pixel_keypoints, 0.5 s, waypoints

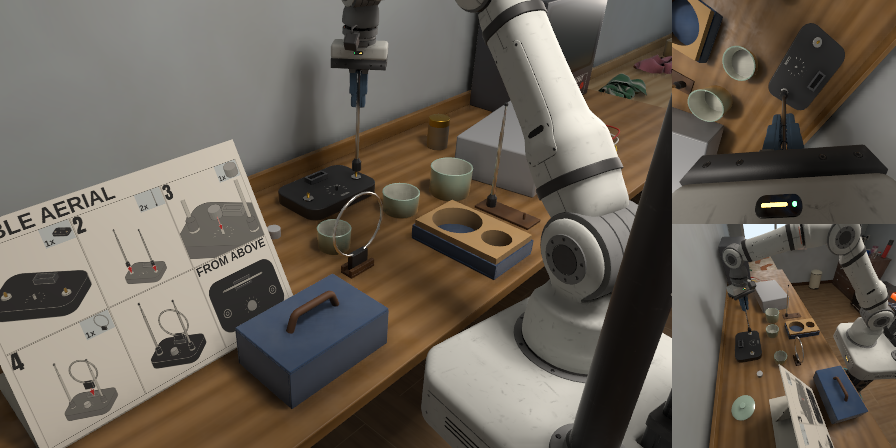R 47 -259 1272, -1 85 52, -99 -7 11, 7. Camera 652, 0 -85 -52

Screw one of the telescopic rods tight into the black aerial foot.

R523233504525319504516318503
